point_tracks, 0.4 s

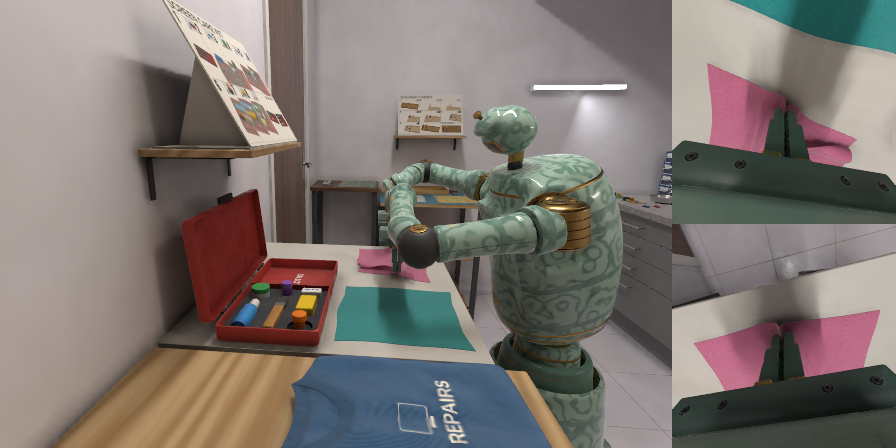R 205 74 1350, 1 97 25, 100 2 -10, 3. L 181 130 1122, -1 97 24, -99 -4 11, 2. Base. Camera 427, 1 -97 -24
0: (393.1, 210.8, 1.320)
1: (388.8, 243.4, 1.351)
2: (395.2, 243.6, 1.349)
10: (398.0, 227.6, 1.093)
11: (392.0, 266.3, 1.124)
12: (399.6, 266.7, 1.121)
base: (0.000, 0.000, 0.000)

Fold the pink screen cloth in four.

0: (396.3, 190.7, 1.300)
1: (391.5, 224.2, 1.332)
2: (398.2, 224.4, 1.329)
10: (401.9, 203.1, 1.077)
11: (395.6, 243.1, 1.107)
12: (403.6, 243.4, 1.105)
